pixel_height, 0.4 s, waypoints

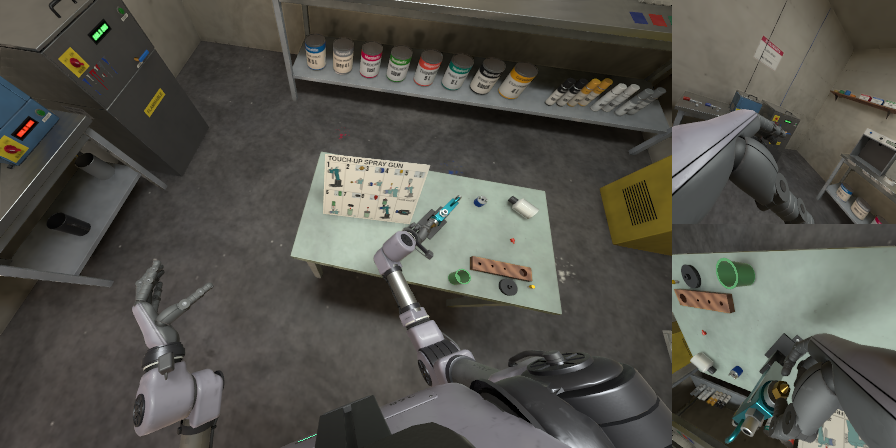R 348 766 295, 73 3 68, 5 99 -10, 17, tips 15 24 108, 23 69 109, 5 44 74, -11 40 66, -27 38 59. L -341 506 68, 25 36 90, 91 22 -34, 96, tips 15 12 123, 26 -105 124, 5 -106 125, -16 -106 122, -40 -102 103. Base. Head -18 69. Camera 958, 0 93 36, 100 0 0

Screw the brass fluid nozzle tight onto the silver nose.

R430224191428502432499t500500500i500500500m500500499r500501499l500500499 L181277451500500500500 B500500500 E500500
